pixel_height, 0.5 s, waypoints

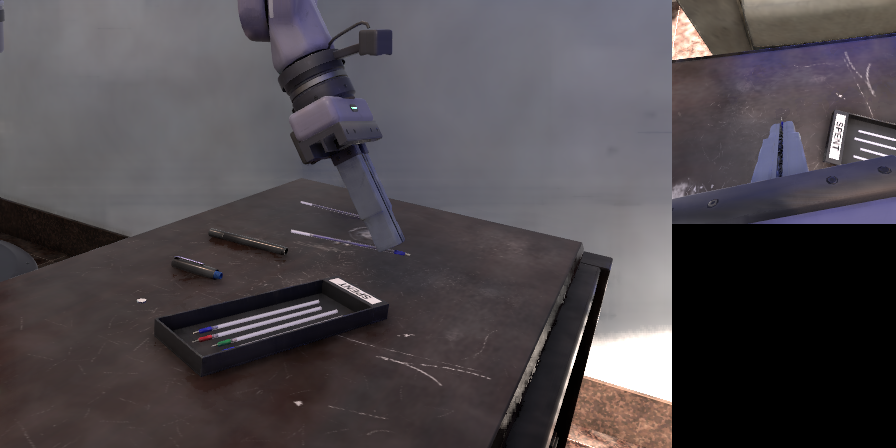R 75 206 628, 51 81 -29, -37 -9 -92, 2. Camera 259, 3 30 95, 99 -11 0

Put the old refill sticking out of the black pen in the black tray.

R376231057497495498503
